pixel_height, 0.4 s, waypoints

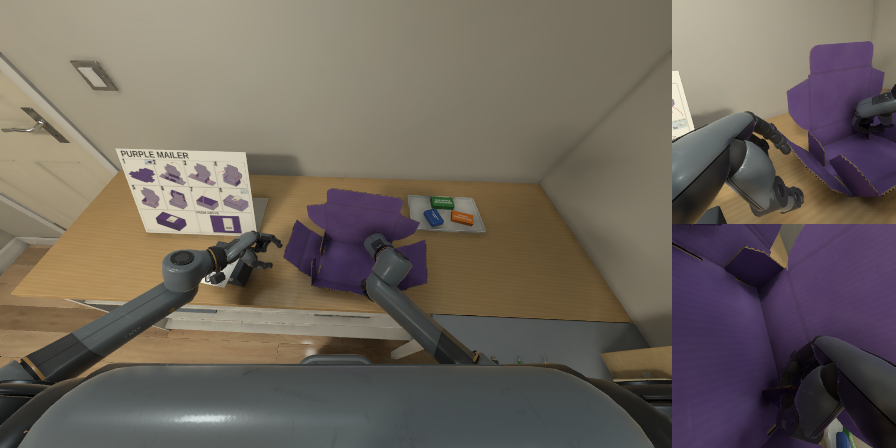R 141 682 359, 32 92 21, -43 -5 90, 0, tips 14 36 107, 24 50 108, 6 46 61, -14 43 56. L -187 589 307, 59 81 5, -28 26 -92, 28, tips 17 -16 124, 26 -77 125, 6 -44 75, -13 -41 66. Base. Head 0 55. Camera 711, 0 82 58, 100 0 0

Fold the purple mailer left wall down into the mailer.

R376255010498500500501t505516494i499488492m500500503r500500500 L290265088499487500501t500500500i500500500m500500500r500500500 B500500500
